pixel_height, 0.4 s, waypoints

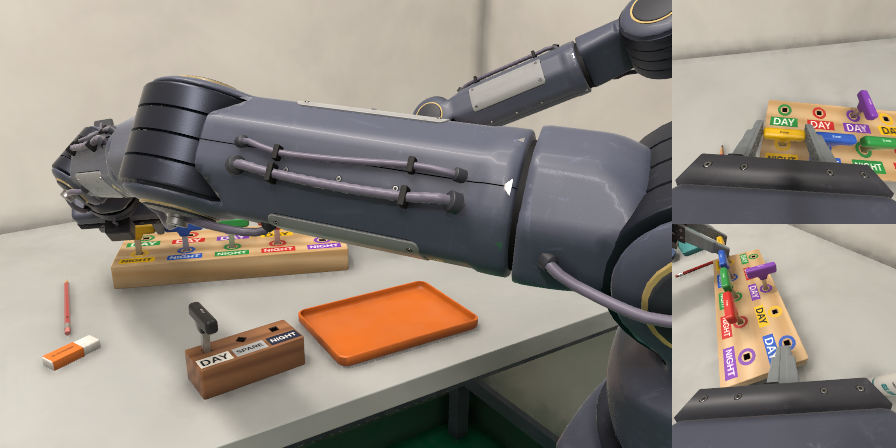R -15 337 972, -73 67 11, 14 0 99, 0. L -303 312 885, -10 62 78, 99 0 13, 58. Camera 387, -1 34 94, 100 3 0

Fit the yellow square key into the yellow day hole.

R333221044499500499500 L136230070500500500500
